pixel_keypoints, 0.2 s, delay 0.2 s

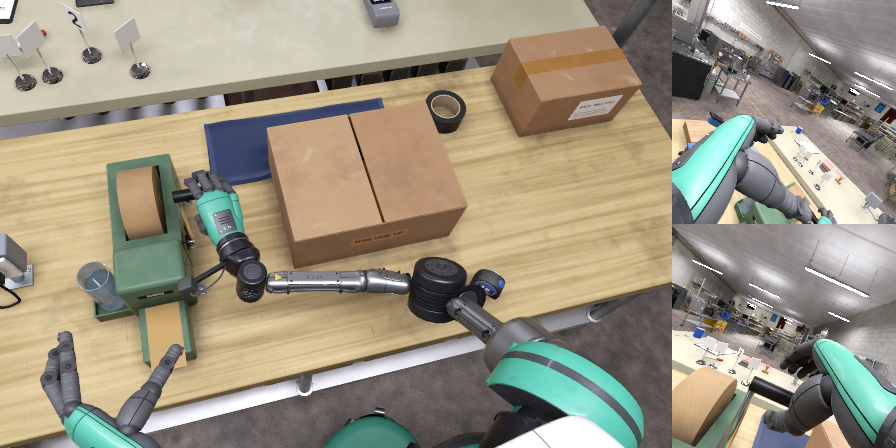R -270 -45 1032, -52 -26 81, -11 -92 -37, 59, tips 15 10 124, 21 83 126, 4 84 125, -12 85 122, -27 84 110. L -241 141 601, -5 -72 69, 97 14 21, 96, tips 15 12 123, 21 -106 124, 4 -106 125, -13 -107 122, -28 -104 102. Camera 1202, 7 -45 -89

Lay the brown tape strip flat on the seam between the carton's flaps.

R384491484367498487357436484t500499500i500500500m500500500r500500500l500503500 L257847500
